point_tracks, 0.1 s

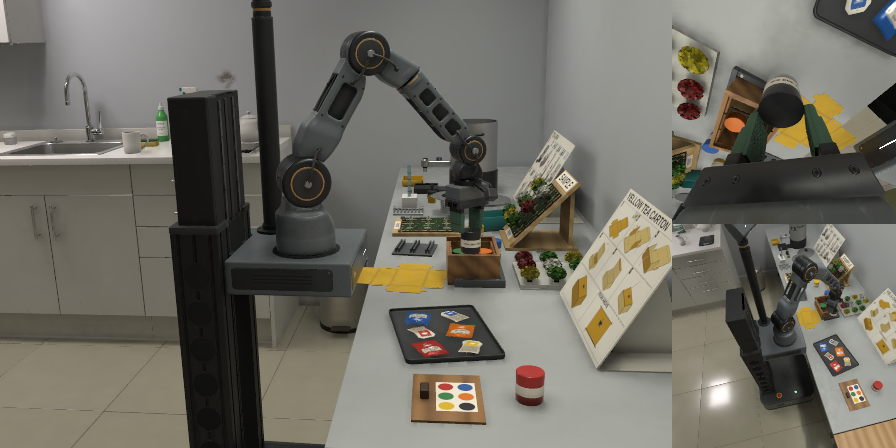R 320 3 1740, 3 97 24, -84 16 -53, 47. Base. Camera 616, -3 -97 -25
0: (466.3, 176.0, 1.712)
1: (475.7, 222.2, 1.758)
2: (455.3, 226.5, 1.722)
base: (0.000, 0.000, 0.000)

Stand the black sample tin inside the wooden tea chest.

0: (474.3, 173.1, 1.756)
1: (481.8, 218.5, 1.800)
2: (465.3, 222.0, 1.770)
